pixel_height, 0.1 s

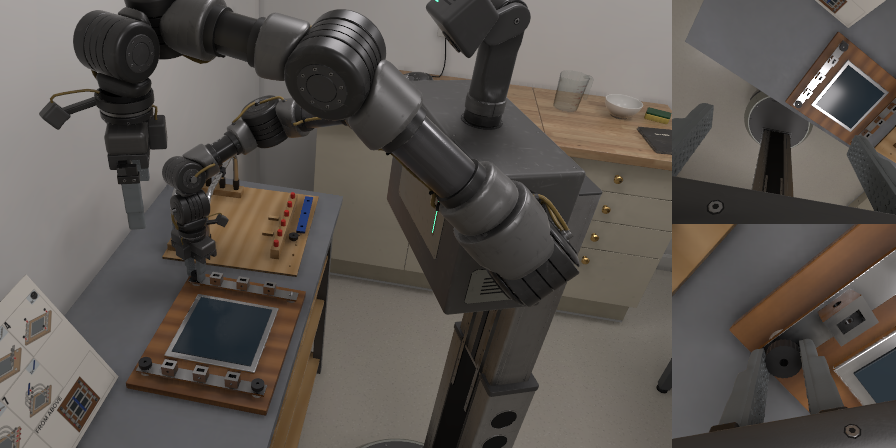R -288 1004 1156, 0 100 0, 81 0 -58, 26. L -240 461 688, 0 100 0, -21 0 98, 110. Base. Camera 1054, 4 58 81, 100 -7 0

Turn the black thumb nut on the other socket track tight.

R195272050500557500474 L139194594 B500500500
